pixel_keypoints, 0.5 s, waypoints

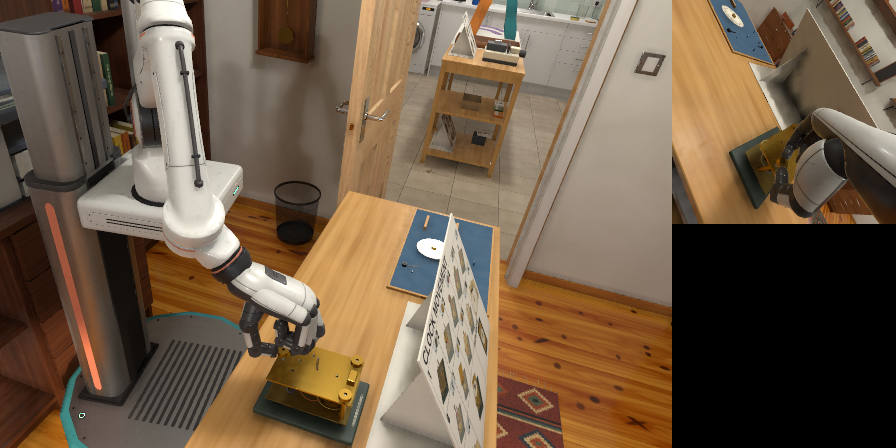R -89 232 805, -2 95 31, 99 -3 16, 6, tips 24 45 155, 26 83 157, 9 63 96, -14 59 85, -31 57 77. Base. Camera 1537, 10 -84 -54

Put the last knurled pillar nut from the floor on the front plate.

R448606502443699503455698502t500503499i500498499m500500500r500500500l500501500 B500500500
